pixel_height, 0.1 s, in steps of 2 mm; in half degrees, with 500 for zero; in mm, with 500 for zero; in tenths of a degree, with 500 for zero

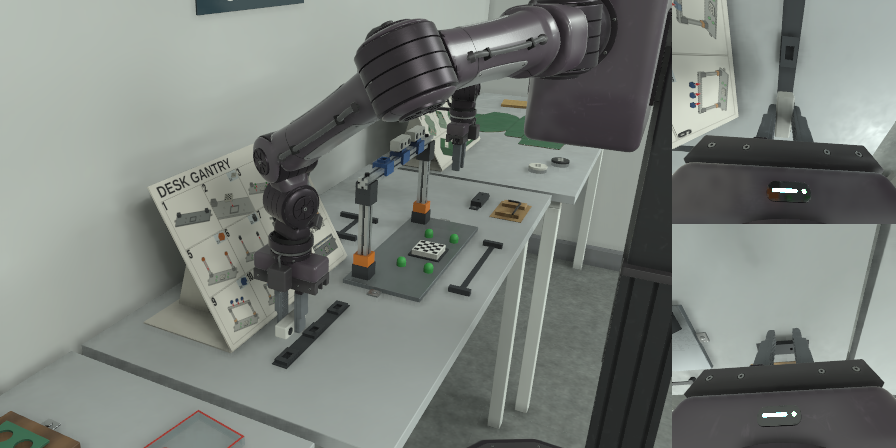R 337 526 1680, 0 100 0, 46 0 89, 24. L -62 555 914, -1 100 0, 89 1 -45, 21. Base. Camera 1399, 1 39 92, 100 -2 0

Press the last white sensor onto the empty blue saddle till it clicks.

R457164436 L300293439500500500479 B500500500
